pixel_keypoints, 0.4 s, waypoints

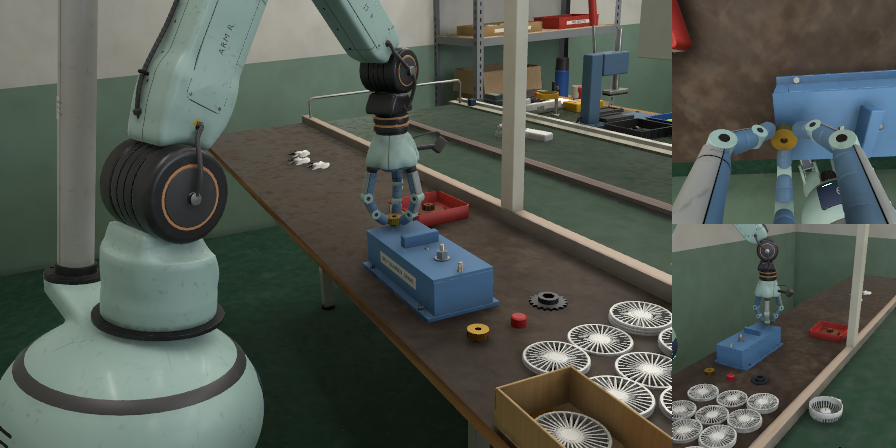R 104 -16 1165, 7 94 34, -22 34 -91, 24, tips 0 -19 146, 17 9 146, -18 11 146. Camera 466, -7 -94 -33

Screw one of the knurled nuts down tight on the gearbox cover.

R555388501551481503563493498t500496500i503502500m497501500
